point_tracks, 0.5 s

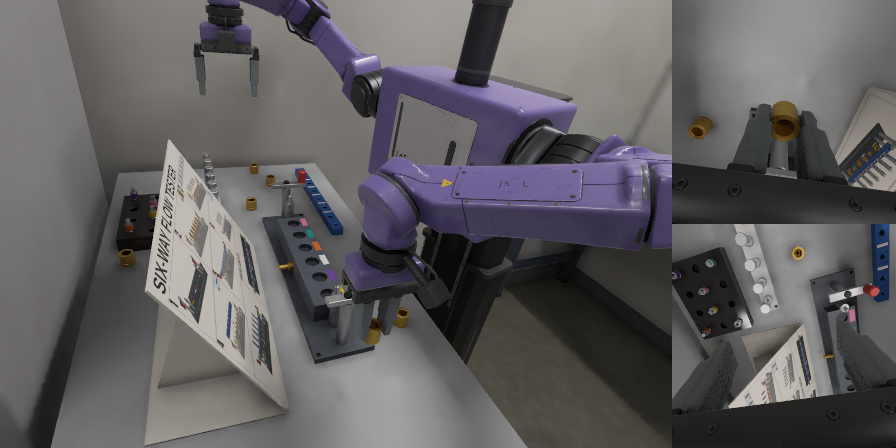R -227 -286 803, -10 84 53, 96 -6 26, 94. L 53 147 550, -8 85 52, -94 11 -34, 27. Base. Camera 534, 10 -84 -53
0: (224.5, 24.3, 0.740)
1: (199.3, 86.9, 0.788)
2: (255.3, 88.9, 0.818)
10: (384.3, 257.7, 0.488)
11: (357.0, 327.5, 0.543)
12: (386.1, 321.0, 0.558)
base: (0.000, 0.000, 0.000)

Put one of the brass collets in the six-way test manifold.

0: (224.8, 24.2, 0.740)
1: (199.5, 86.8, 0.788)
2: (255.5, 88.8, 0.819)
10: (343.2, 193.2, 0.565)
11: (325.4, 259.2, 0.622)
12: (346.1, 256.2, 0.634)
